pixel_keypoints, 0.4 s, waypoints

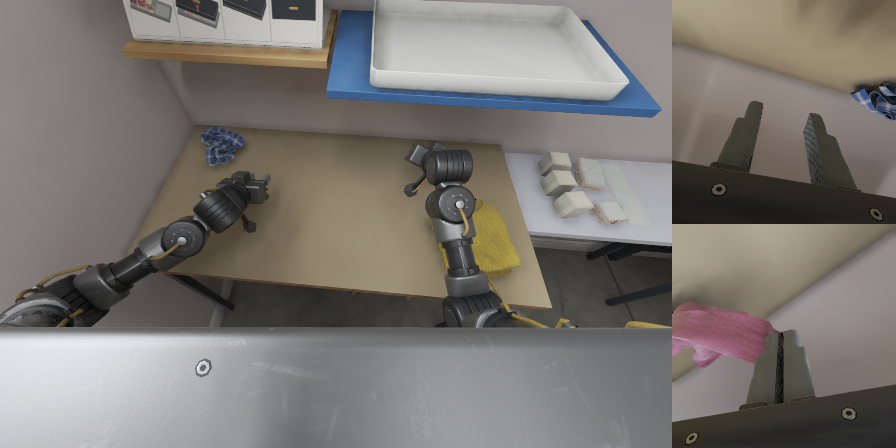R 235 -189 730, 1 -34 94, -90 -40 -14, 3. L -214 -129 716, 15 -49 86, -99 -7 13, 36. Base. Head 0 60. Camera 1442, 0 -50 -87

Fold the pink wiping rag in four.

R577421470566411474558402467 B500500500
